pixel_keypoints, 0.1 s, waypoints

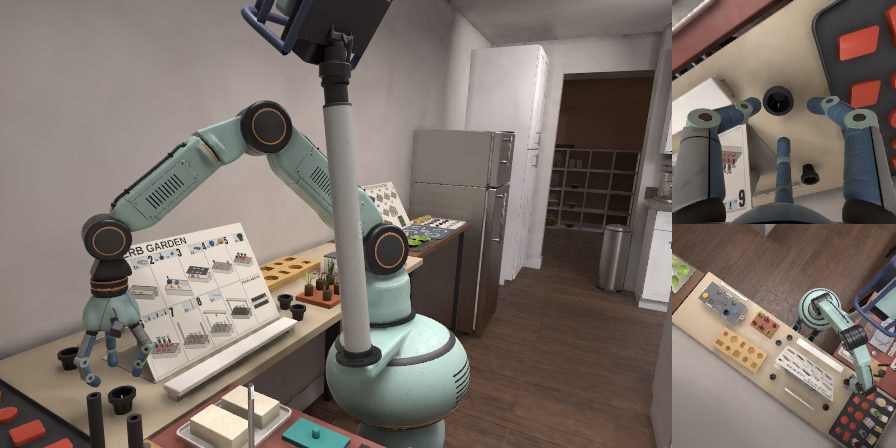R -408 268 795, -4 98 19, -100 -3 -5, 60, tips 0 -38 147, 33 19 147, -33 19 146. Base. Camera 517, 3 -98 -19

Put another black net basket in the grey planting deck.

R278626502306718502259717501t500500500i500500500m500499500 B500500500
